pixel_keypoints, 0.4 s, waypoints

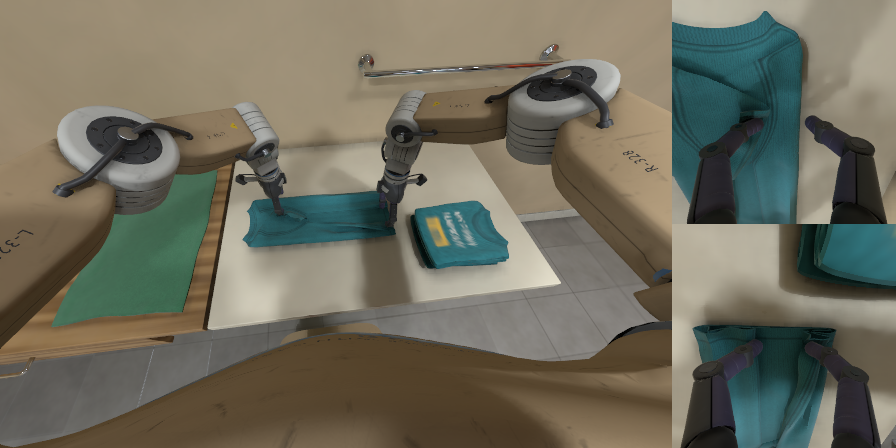R 147 -32 673, 1 58 82, 13 81 -57, 50, tips 0 -33 146, 0 33 147. L -170 -73 691, -2 36 93, -12 -93 36, 49, tips 0 33 146, 0 -32 146. Base. Head -7 57. Camera 1376, 0 -53 -84

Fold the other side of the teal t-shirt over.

R555436508544464512550494506t500500500i500500500 L435428506444443508445476507t500500500i500499500
